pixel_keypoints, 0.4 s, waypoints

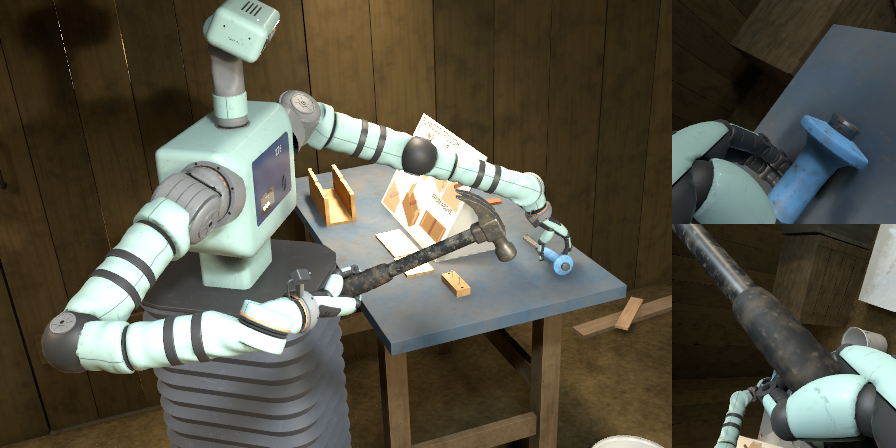R 22 70 1251, 23 -69 68, 81 52 26, 0, tips 33 56 80, 18 29 62, -2 29 60. L 540 83 1963, -9 91 40, -98 -2 -18, 38, tips 13 -14 104, 20 -64 105, 5 -65 105. Base. Camera 973, -8 -90 -42

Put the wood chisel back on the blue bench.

R495649500508557500518566500t497507496i500498491m499502491 L711483499702550502721545499t500500500i500500500m500500500 B500500500
